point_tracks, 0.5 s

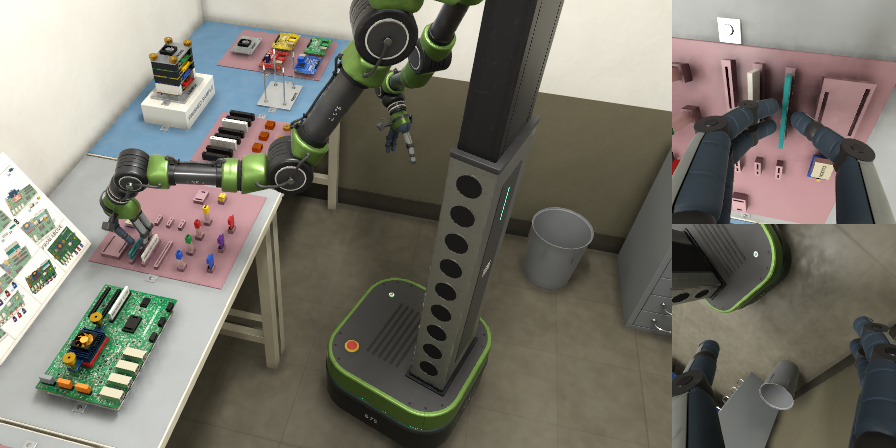R 227 -243 2151, 9 89 45, -44 -37 82, 126, tips 0 -75 146, 12 74 147, -12 74 147. L -493 40 1529, 9 73 67, -97 -10 24, 12, tips 0 16 145, 12 -14 146, -12 -14 147. Base. Camera 2000, 2 -72 -70
0: (398.9, 119.3, 2.096)
1: (411.9, 158.7, 2.091)
2: (389.6, 147.0, 2.210)
3: (0.000, -0.075, 0.146)
4: (0.012, 0.074, 0.147)
5: (-0.012, 0.074, 0.147)
10: (118.8, 202.4, 1.448)
11: (129.0, 238.6, 1.533)
12: (140.7, 240.0, 1.525)
13: (0.000, 0.016, 0.145)
14: (0.012, -0.014, 0.146)
15: (-0.012, -0.014, 0.147)
base: (0.000, 0.000, 0.000)

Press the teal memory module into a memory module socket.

0: (398.8, 119.3, 2.097)
1: (411.9, 158.7, 2.091)
2: (389.6, 147.0, 2.211)
10: (119.4, 202.8, 1.449)
11: (131.3, 239.2, 1.532)
12: (138.5, 240.1, 1.528)
13: (0.000, 0.008, 0.146)
14: (0.012, -0.007, 0.147)
15: (-0.012, -0.005, 0.147)
